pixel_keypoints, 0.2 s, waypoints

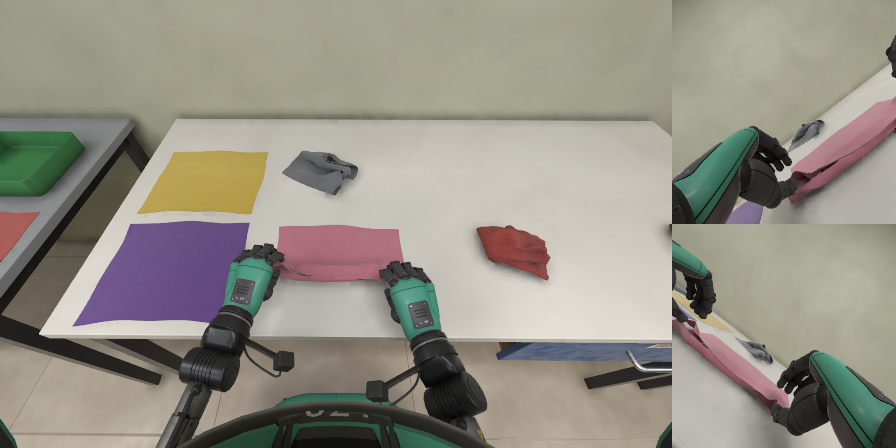R 103 121 560, -15 -11 98, -15 -98 -13, 22, tips 15 28 124, 21 66 125, 4 66 125, -13 66 122, -28 68 109. L -123 88 579, 15 -11 98, -14 98 13, 17, tips 15 -31 125, 21 -63 125, 4 -63 125, -12 -63 122, -27 -65 109. Base. Head 0 49. Camera 1359, 0 -61 -79

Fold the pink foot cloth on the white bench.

R573621520550603517547570515t500500500i500499500m500500499r500501500l500500500 L417587519441574516443545515t500500500i500500500m500500500l500500500 B500500500
